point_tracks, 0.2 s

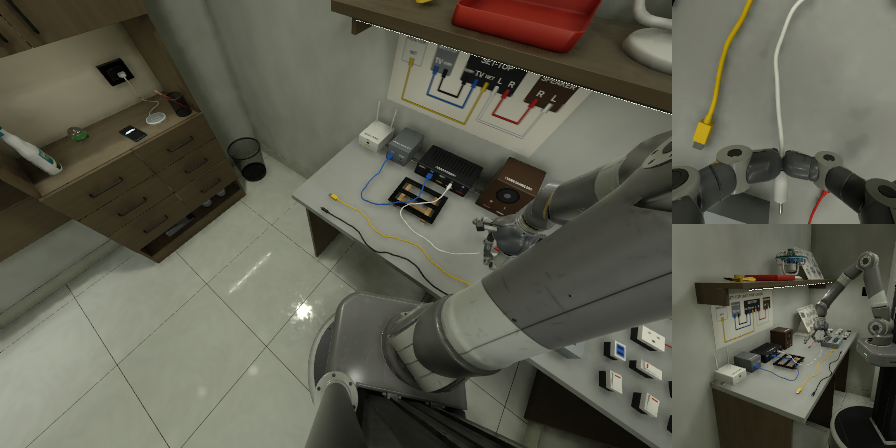R 477 92 712, 1 49 87, 29 -83 47, 0, tips 0 -14 158, 30 110 167, 0 8 160, -30 110 168. Base. Camera 741, 0 -51 -86
0: (510.5, 235.2, 0.608)
1: (485.2, 254.8, 0.708)
2: (485.0, 249.2, 0.717)
3: (0.000, -0.014, 0.158)
4: (0.030, 0.110, 0.167)
5: (0.000, 0.008, 0.160)
6: (-0.030, 0.110, 0.168)
base: (0.000, 0.000, 0.000)

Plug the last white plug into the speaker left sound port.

0: (518.1, 228.8, 0.592)
1: (491.6, 250.3, 0.691)
2: (490.2, 244.3, 0.701)
3: (0.000, -0.012, 0.157)
4: (0.030, 0.110, 0.168)
5: (0.000, 0.004, 0.158)
6: (-0.030, 0.111, 0.168)
